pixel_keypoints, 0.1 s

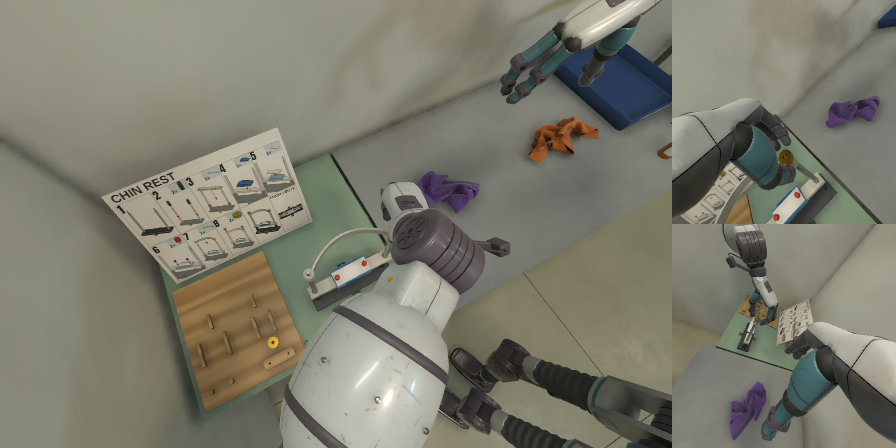R 382 -248 541, 2 41 91, -98 21 -7, 119, tips 21 -14 152, 30 130 154, 6 130 155. L 124 5 616, 1 36 93, 17 92 -36, 36, tips 21 -30 153, 34 -85 155, 9 -87 154. Base. Camera 837, -2 -40 -91

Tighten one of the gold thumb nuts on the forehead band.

R765187502748281502676301501t500500500i500500500m500500500 L571458513566519505554489505t501496499i500502500m500501500 B500500500
